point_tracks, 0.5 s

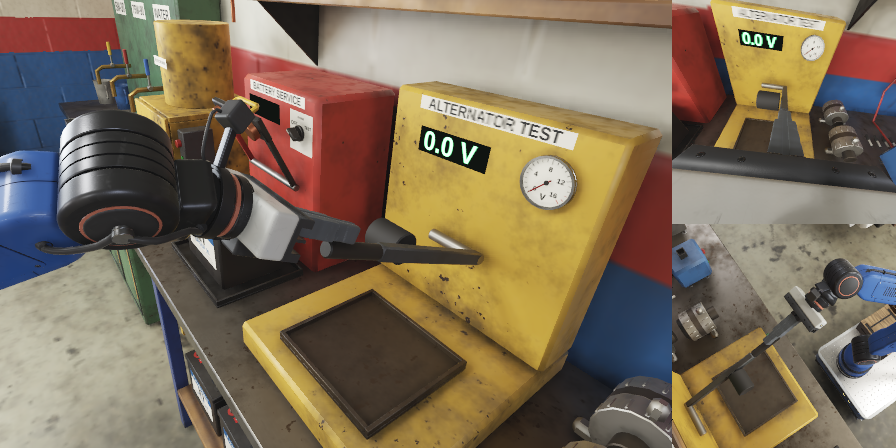R 14 10 526, 69 16 71, 60 42 -68, 0. Camera 1506, 4 -88 -48
0: (270.9, 214.6, 0.440)
1: (340.9, 227.9, 0.532)
2: (350.6, 234.6, 0.519)

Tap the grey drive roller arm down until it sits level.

0: (251.2, 290.3, 0.469)
1: (319.7, 293.7, 0.561)
2: (328.5, 301.6, 0.548)
